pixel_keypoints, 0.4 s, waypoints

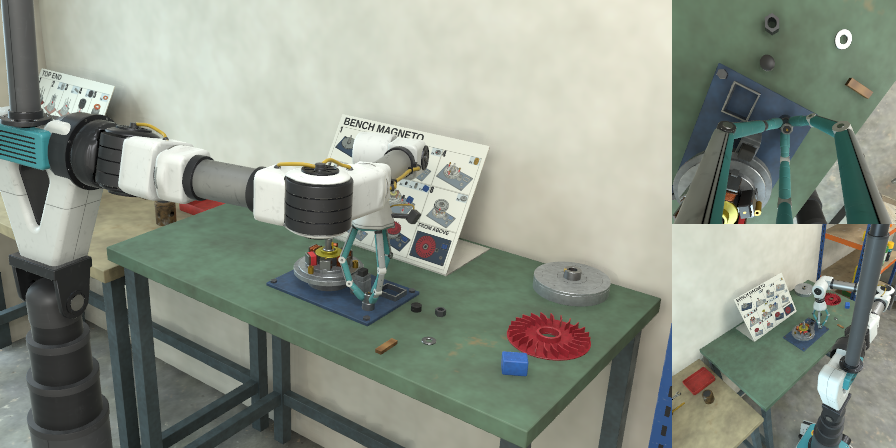R 68 143 1642, -2 96 28, -66 20 -73, 13, tips 0 -9 199, 12 8 199, -11 8 198. Base. Camera 791, 1 -92 -38

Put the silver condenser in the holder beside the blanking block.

R534521500539602501526609499t500499500i501501500m498501500 B500500500
